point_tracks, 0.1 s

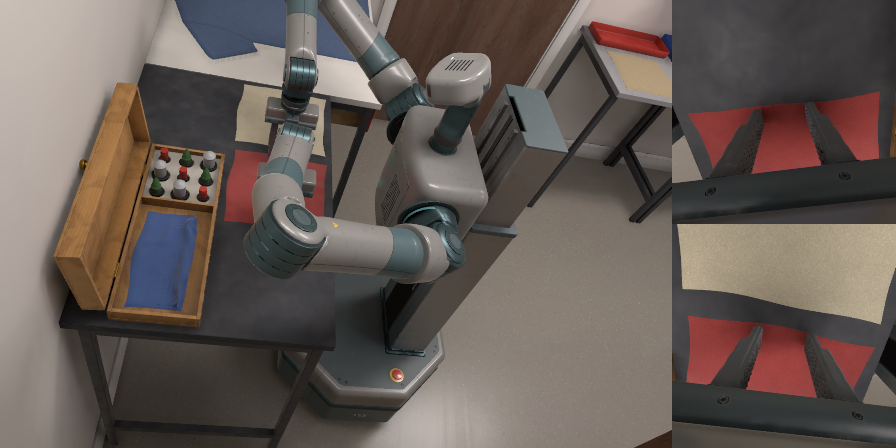R -143 -191 1472, -23 61 76, 97 13 20, 55. L -144 -11 1328, -23 61 76, -97 -13 -19, 55. Base. Camera 1054, 23 -61 -76
0: (289.6, 118.8, 1.381)
1: (268.1, 150.1, 1.465)
2: (295.8, 154.4, 1.480)
10: (283.6, 185.5, 1.238)
11: (260.6, 216.3, 1.321)
12: (291.1, 220.2, 1.336)
base: (0.000, 0.000, 0.000)

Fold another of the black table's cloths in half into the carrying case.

0: (288.7, 121.1, 1.389)
1: (267.4, 152.4, 1.472)
2: (295.1, 156.6, 1.487)
10: (282.9, 187.8, 1.245)
11: (260.1, 218.3, 1.329)
12: (290.4, 222.2, 1.343)
